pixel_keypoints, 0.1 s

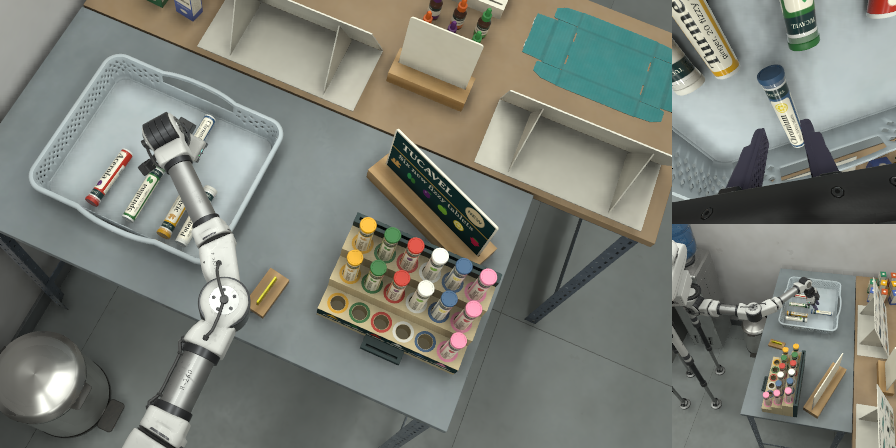R -328 -178 1712, 2 -1 100, -87 -50 1, 35. Base. Camera 2494, 7 -37 -93

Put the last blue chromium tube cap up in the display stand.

R334365504361383503339369505 B500500500
